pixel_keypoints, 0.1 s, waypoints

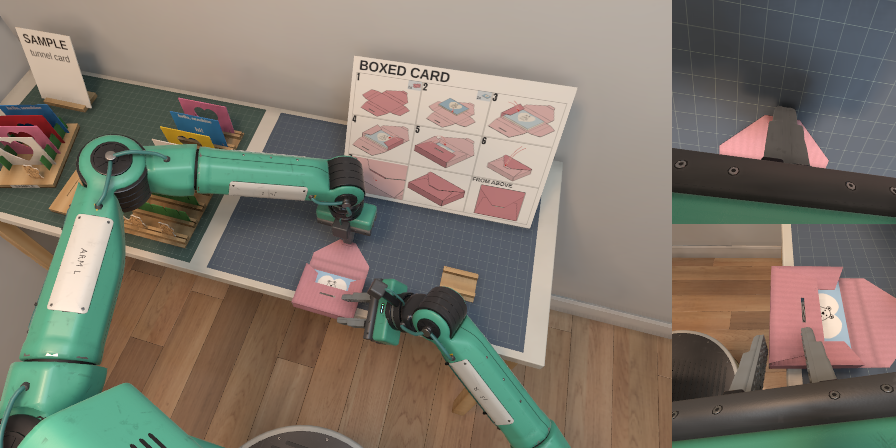R 21 167 930, -72 9 69, 20 -92 33, 34. L 27 29 1028, 6 50 87, 95 24 -20, 0. Base. Camera 914, -6 -51 -86

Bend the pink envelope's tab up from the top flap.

R559630503508646504513609503 L509476501516521501507518501 B500500500
